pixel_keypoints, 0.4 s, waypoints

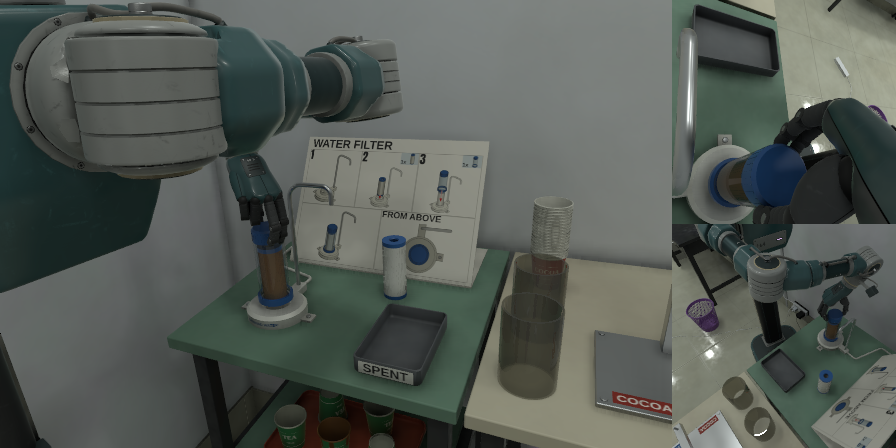R -123 11 886, -1 89 47, 53 40 -75, 54, tips 16 10 125, 24 79 125, 6 78 125, -10 43 55, -22 42 51. Camera 499, -7 -93 -37

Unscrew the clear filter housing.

R423417497430492509432526491t500495500i500506500m500506500r500500501l500500501
